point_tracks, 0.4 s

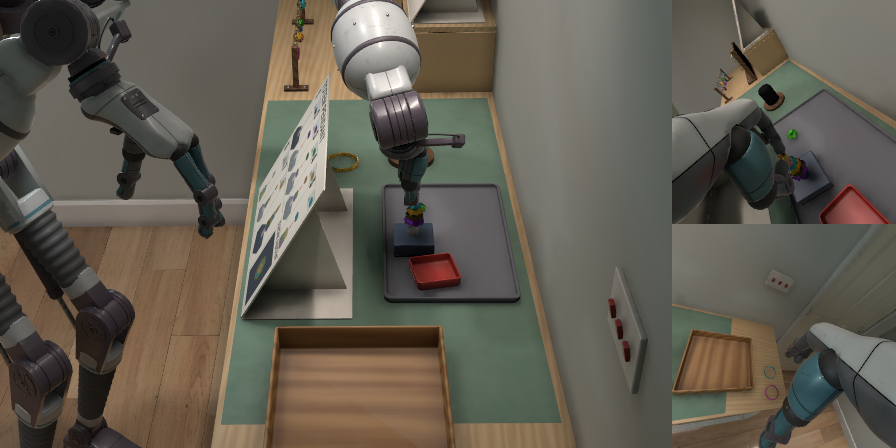R -217 -28 1349, 2 83 56, 85 28 -44, 119, tips 21 -14 152, 30 130 154, 6 130 155. L 139 -51 1913, 3 83 56, -9 56 -82, 3, tips 24 -42 132, 27 -74 135, 9 -56 80. Base. Camera 1150, -2 -83 -56
0: (156.0, 119.6, 1.281)
1: (125.6, 187.4, 1.379)
2: (209.8, 216.5, 1.318)
3: (0.021, -0.014, 0.152)
4: (0.030, 0.130, 0.154)
5: (0.006, 0.130, 0.155)
10: (412.0, 138.3, 1.845)
11: (411.0, 198.7, 1.903)
12: (411.3, 192.0, 1.922)
13: (0.024, -0.042, 0.132)
14: (0.027, -0.074, 0.135)
15: (0.009, -0.056, 0.080)
base: (0.000, 0.000, 0.000)

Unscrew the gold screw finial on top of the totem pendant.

0: (156.2, 119.6, 1.281)
1: (125.8, 187.5, 1.379)
2: (210.0, 216.6, 1.318)
10: (414.2, 137.8, 1.848)
11: (407.7, 198.0, 1.907)
12: (418.6, 191.8, 1.923)
13: (0.024, -0.037, 0.132)
14: (0.027, -0.077, 0.136)
15: (0.009, -0.056, 0.079)
